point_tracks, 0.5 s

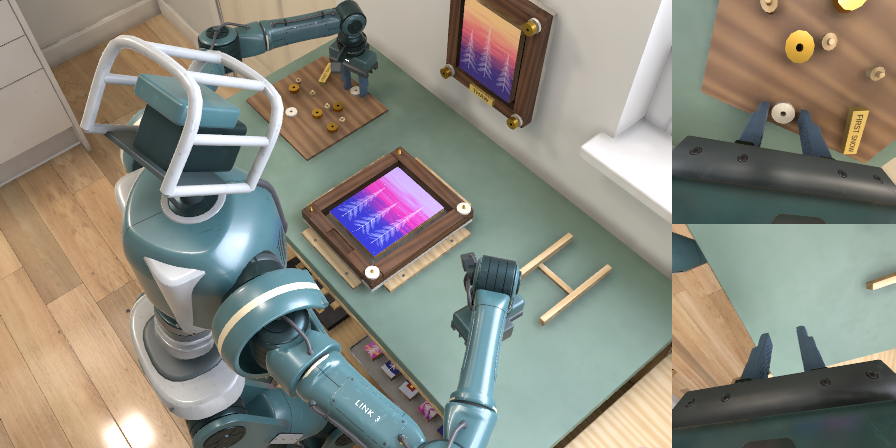R 252 202 1243, 7 58 81, 86 -45 25, 33. L 48 -335 1776, 8 60 80, -78 -46 42, 39. Base. Camera 1261, -7 -59 -81
0: (488.5, 306.2, 1.145)
1: (468.7, 347.7, 1.236)
2: (493.7, 332.6, 1.249)
10: (351.4, 48.4, 1.680)
11: (345.1, 82.4, 1.789)
12: (364.0, 91.4, 1.764)
base: (0.000, 0.000, 0.000)

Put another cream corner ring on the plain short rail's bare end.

10: (351.5, 48.4, 1.681)
11: (348.4, 83.9, 1.785)
12: (360.9, 89.9, 1.768)
